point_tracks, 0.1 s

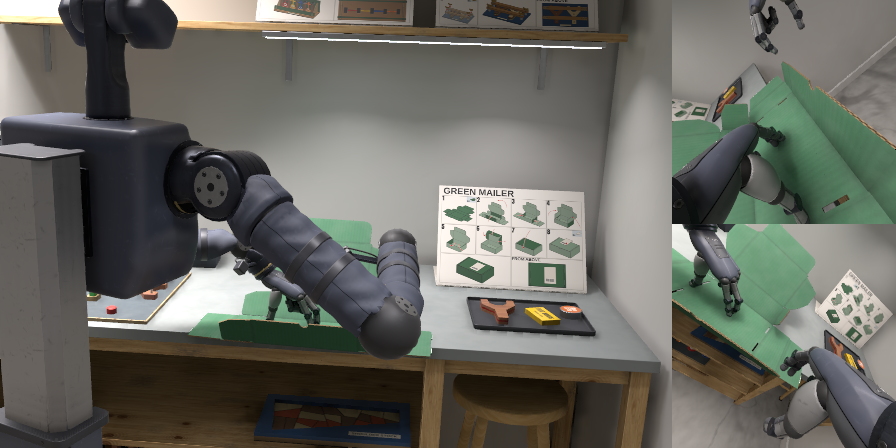R 108 208 1519, -4 97 24, 14 -24 96, 71, tips 15 4 125, 24 90 125, 6 90 125, -10 40 66, -22 39 59. L -108 241 1716, 2 97 24, -99 -2 15, 96, tips 15 14 121, 24 -103 125, 6 -102 125, -10 -40 66, -21 -39 60. Base. Camera 1504, 3 -97 -23
0: (390.1, 268.0, 1.489)
1: (385.4, 331.7, 1.475)
2: (388.5, 315.5, 1.562)
3: (0.015, 0.004, 0.125)
4: (0.024, 0.090, 0.125)
5: (0.006, 0.090, 0.125)
6: (-0.010, 0.040, 0.066)
7: (-0.022, 0.039, 0.059)
10: (287.3, 277.1, 1.687)
11: (264.7, 325.1, 1.724)
12: (313.3, 327.1, 1.707)
13: (0.015, 0.014, 0.121)
14: (0.024, -0.103, 0.125)
15: (0.006, -0.102, 0.125)
16: (-0.010, -0.040, 0.066)
17: (-0.021, -0.039, 0.060)
base: (0.000, 0.000, 0.000)

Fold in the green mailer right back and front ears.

0: (391.5, 283.6, 1.483)
1: (386.4, 347.7, 1.467)
2: (389.6, 330.8, 1.555)
4: (0.024, 0.089, 0.125)
7: (-0.021, 0.039, 0.060)
10: (287.6, 282.7, 1.692)
11: (262.5, 329.4, 1.728)
12: (311.1, 333.6, 1.712)
13: (0.015, 0.014, 0.122)
15: (0.005, -0.099, 0.127)
